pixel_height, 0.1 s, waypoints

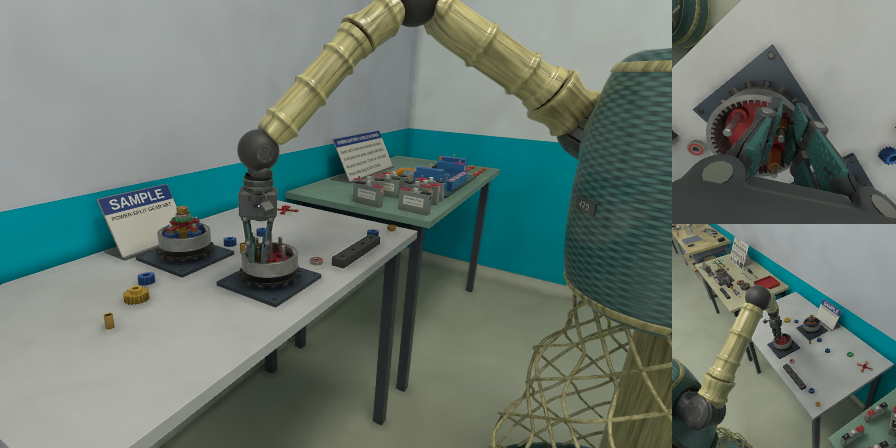R -164 382 896, -3 100 1, -99 -3 -12, 15. Base. Camera 483, 1 33 94, 100 -3 0

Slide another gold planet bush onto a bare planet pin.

R257250101500500500510 B500500500
